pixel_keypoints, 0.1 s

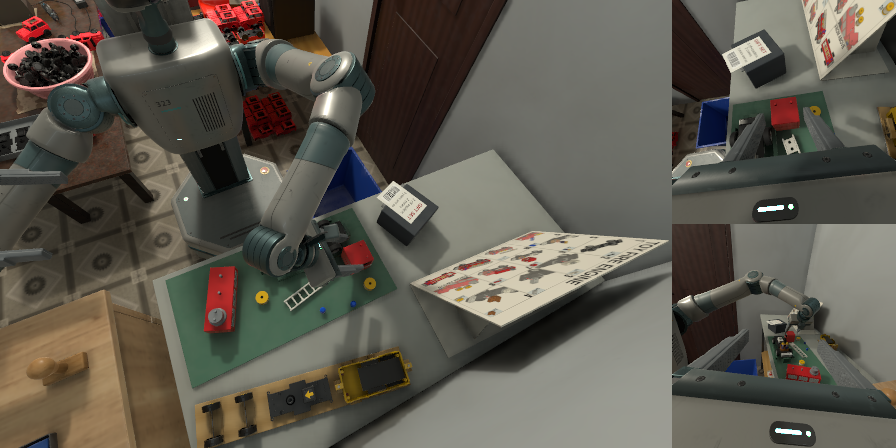R -467 -16 484, 96 -7 26, 17 90 -40, 128. L 31 69 705, 53 10 84, 42 83 -37, 72. Base. Camera 1556, 8 -44 -90

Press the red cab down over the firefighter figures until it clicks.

R129490500222427500203548500 L486543527523569524506520523 B500500500
